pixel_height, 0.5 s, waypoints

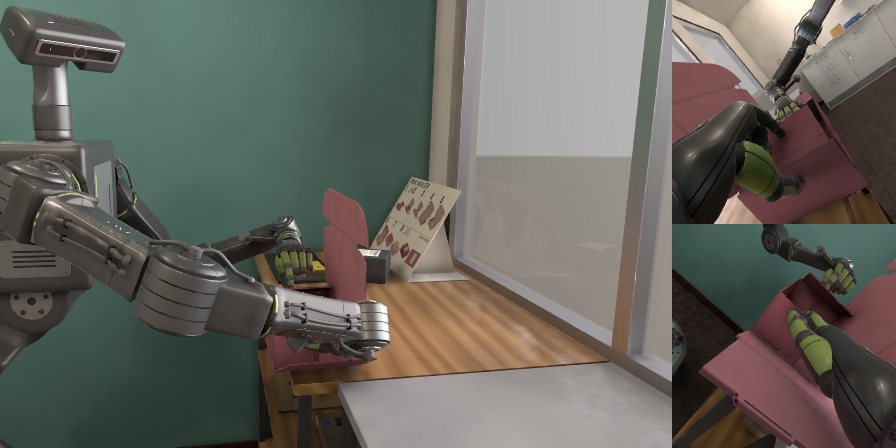R -24 441 946, -11 94 33, -37 -34 86, 28, tips 51 106 74, 28 145 94, 4 153 102, -18 145 97, -40 124 84. L -96 358 1200, 12 79 -60, -16 61 78, 35, tips 15 -13 124, 15 -83 125, 7 -44 74, -10 -40 66, -22 -39 60. Base. Camera 444, 0 17 98, 100 -2 0

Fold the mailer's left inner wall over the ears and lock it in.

R317377000498500501499t503499500i499497505m500500500r500500500l501497505 L289294075543499509499t500500500i500501500m500500500r500500499l501500499 B500500500
